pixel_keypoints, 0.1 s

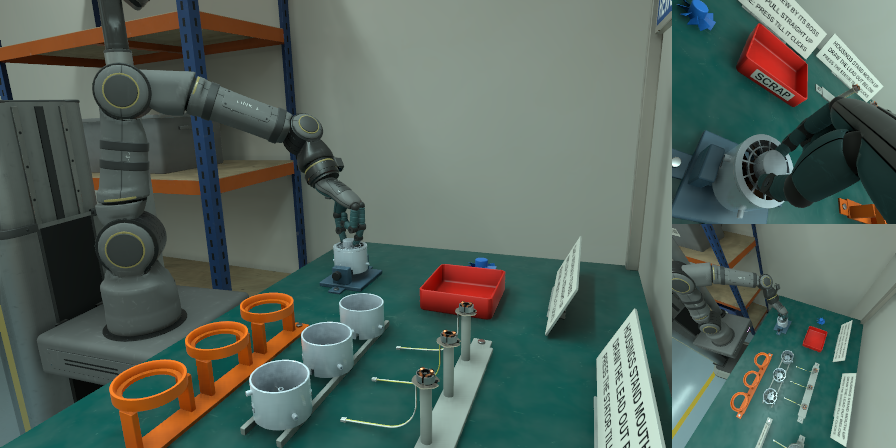R 25 27 857, 5 97 24, 65 15 -74, 10, tips 12 24 104, 12 56 105, 5 36 54. Base. Camera 313, -6 -97 -24

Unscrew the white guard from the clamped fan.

R511423500508519490519520509t502519493i504481494m500501499 B500500500
